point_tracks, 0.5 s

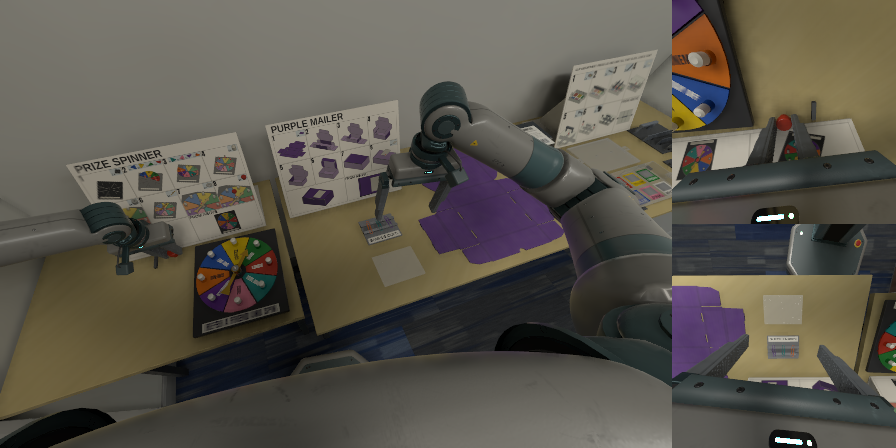R 171 -34 620, 0 56 83, -99 14 -9, 128. L -494 85 764, -9 33 94, -94 28 -19, 28. Base. Camera 1516, 0 -55 -83
0: (418.8, 173.9, 0.520)
1: (434.1, 205.1, 0.627)
2: (375.8, 213.2, 0.613)
10: (146.2, 240.5, 0.651)
11: (162.1, 253.6, 0.759)
12: (179.0, 248.8, 0.768)
base: (0.000, 0.000, 0.000)

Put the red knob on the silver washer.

0: (418.9, 174.0, 0.519)
1: (434.2, 205.2, 0.626)
2: (375.8, 213.3, 0.612)
10: (137.3, 231.3, 0.606)
11: (157.4, 246.0, 0.715)
12: (171.8, 242.0, 0.722)
